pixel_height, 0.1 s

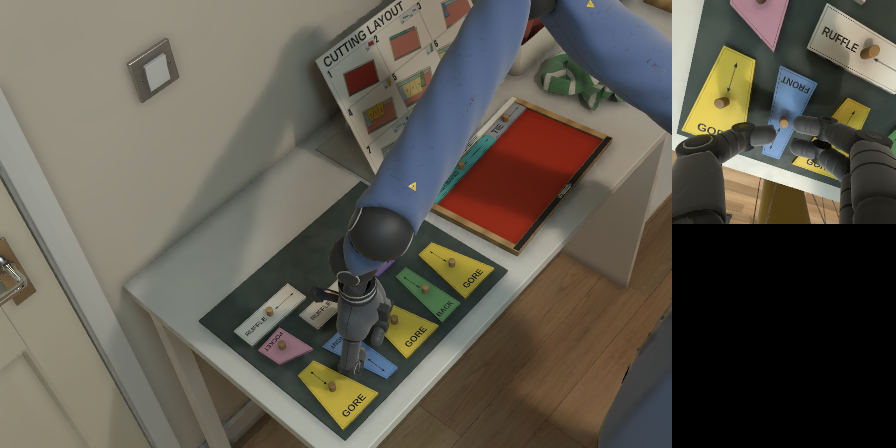R -69 1279 812, -1 100 4, 39 -3 92, 17, tips 0 -21 159, 15 19 160, -15 19 160. Camera 1313, -7 76 65, 100 9 0

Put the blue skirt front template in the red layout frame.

R365352022500500500489t500506500i500495500m500496500
